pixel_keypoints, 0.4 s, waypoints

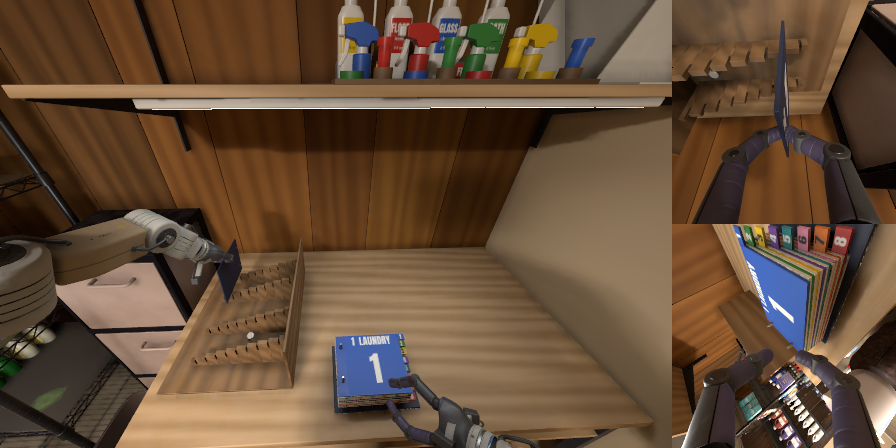R 123 363 475, -66 2 75, -12 99 -13, 25, tips 0 -20 146, 0 21 147. L -367 119 733, -1 34 94, -100 3 -2, 0, tips 0 6 145, 0 -7 146. Base. Head -2 32. Camera 1502, 0 -85 -53

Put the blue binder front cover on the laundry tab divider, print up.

R616772561555711486550742459t500499499i500499500 L355533377388542399395542389t500475484i500539471 B500500500 E501500
